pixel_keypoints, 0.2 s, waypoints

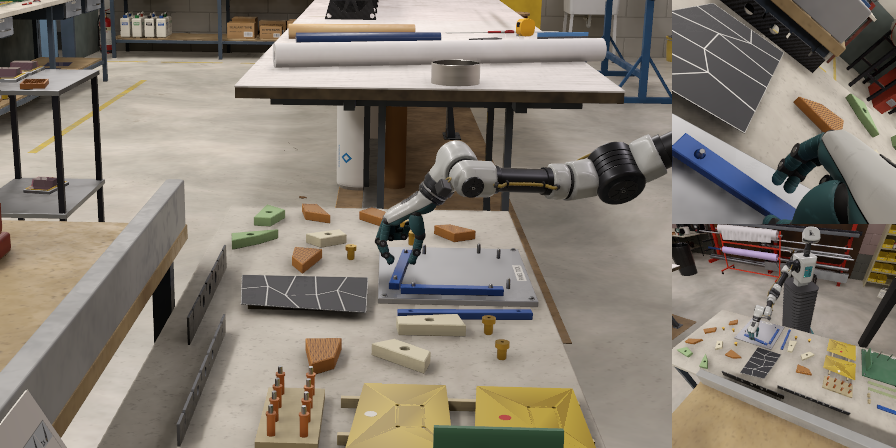R 132 67 2198, 0 96 28, -99 -5 16, 28, tips 15 26 125, 24 68 125, 7 69 125, -10 40 65, -21 39 59. Base. Camera 1473, 1 -96 -27

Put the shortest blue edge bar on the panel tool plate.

R567437504580525502553521505t500500500i500501500m500501500r500500500l500500500 B500500500
